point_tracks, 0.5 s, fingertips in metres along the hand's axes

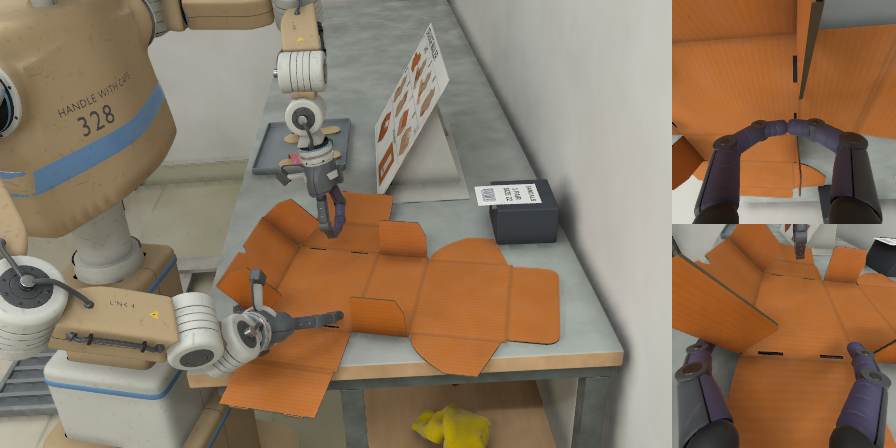R -76 144 1173, 29 -7 96, 96 2 -28, 126, tips 0 -86 139, 0 82 141. L 3 20 1329, 23 89 38, 27 -44 86, 0, tips 0 11 129, 0 -3 130. Base. Camera 726, -8 -86 -49
0: (259.7, 326.7, 1.058)
1: (246.7, 309.0, 1.194)
2: (331.1, 314.3, 1.152)
3 thumb: (0.000, -0.086, 0.139)
4 index: (0.000, 0.082, 0.141)
10: (321.1, 173.9, 1.283)
11: (338.2, 231.5, 1.338)
12: (335.2, 236.3, 1.321)
13 thumb: (0.000, 0.011, 0.129)
14 index: (0.000, -0.003, 0.130)
base: (0.000, 0.000, 0.000)

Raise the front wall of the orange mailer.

0: (261.2, 324.7, 1.056)
1: (247.2, 309.3, 1.192)
2: (332.1, 315.7, 1.151)
3 thumb: (0.000, -0.087, 0.138)
4 index: (0.000, 0.084, 0.140)
10: (321.1, 173.9, 1.283)
11: (338.1, 231.5, 1.338)
12: (335.2, 236.3, 1.321)
13 thumb: (0.000, 0.010, 0.129)
14 index: (0.000, -0.001, 0.129)
